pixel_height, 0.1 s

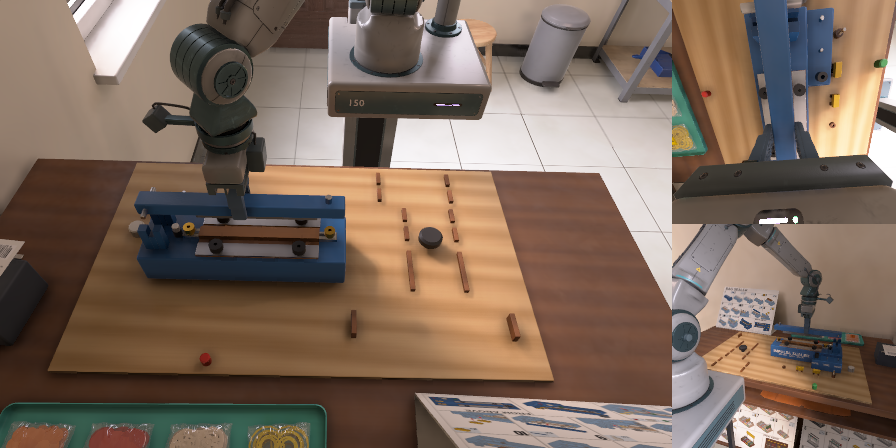R -129 491 439, 0 100 -1, 1 1 100, 30. Base. Camera 646, 2 77 63, 100 -3 0

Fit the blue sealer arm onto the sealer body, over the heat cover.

R241209137500500500489 B500500500
